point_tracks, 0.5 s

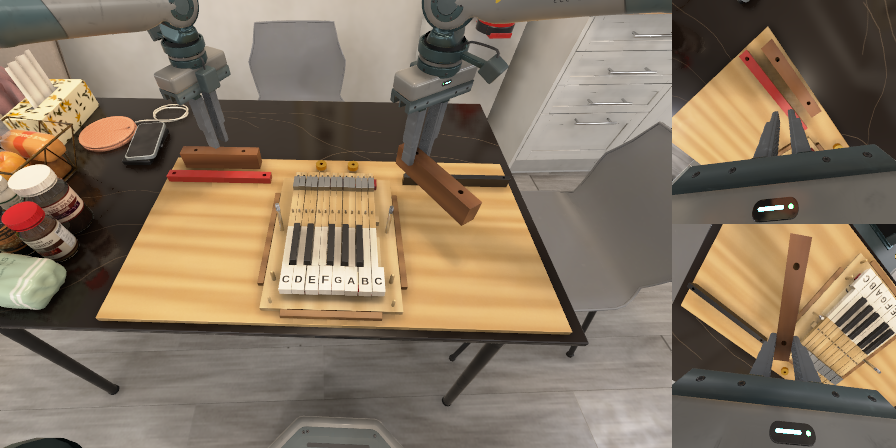R 153 -134 612, 0 61 79, -86 40 -31, 28. L -259 -187 702, 1 63 78, 51 -67 53, 16. Base. Head 2 51. Camera 564, 0 -62 -78
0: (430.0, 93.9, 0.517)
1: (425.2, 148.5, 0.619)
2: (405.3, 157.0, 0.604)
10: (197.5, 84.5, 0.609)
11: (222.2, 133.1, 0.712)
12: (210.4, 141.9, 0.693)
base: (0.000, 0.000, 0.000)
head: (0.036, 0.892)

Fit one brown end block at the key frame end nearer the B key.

0: (415.8, 107.1, 0.475)
1: (408.2, 167.6, 0.571)
2: (397.1, 168.6, 0.569)
10: (171.4, 83.2, 0.653)
11: (195.5, 128.3, 0.758)
12: (189.3, 137.8, 0.736)
